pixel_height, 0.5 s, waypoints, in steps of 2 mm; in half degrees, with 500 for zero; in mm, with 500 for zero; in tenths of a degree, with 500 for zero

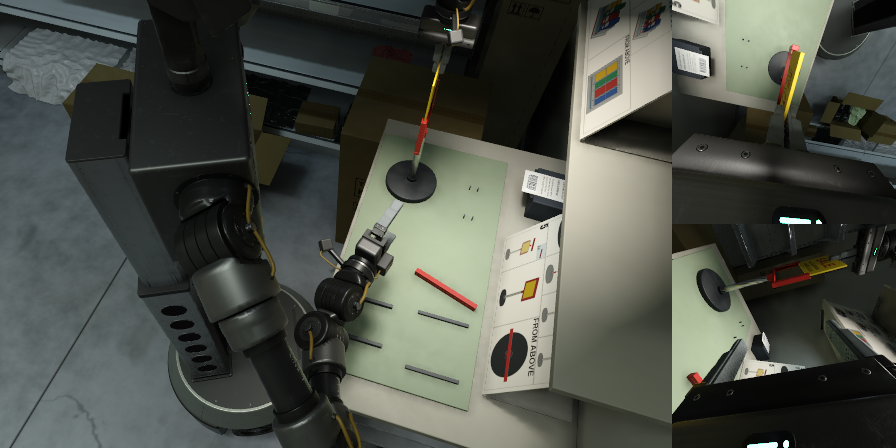R 143 897 592, 54 0 84, 0 -100 0, 110. L 238 725 877, 0 100 0, -96 0 29, 3. Base. Camera 1996, 2 84 55, 100 -3 0

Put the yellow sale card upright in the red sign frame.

R392222550 L435079617500500500501 B500500500
